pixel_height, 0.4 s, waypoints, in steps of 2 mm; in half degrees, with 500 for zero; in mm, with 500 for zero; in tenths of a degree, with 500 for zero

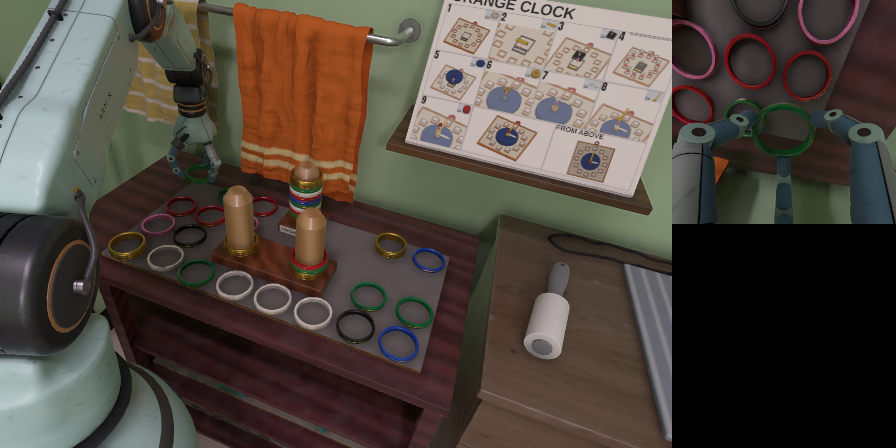R -286 558 890, 0 100 0, -79 0 61, 68, tips 0 -43 147, 36 20 146, -36 21 146. Base. Camera 1411, 5 62 79, 100 -8 0

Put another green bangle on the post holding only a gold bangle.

R208159461500507500485t500508499i490494498m511494498
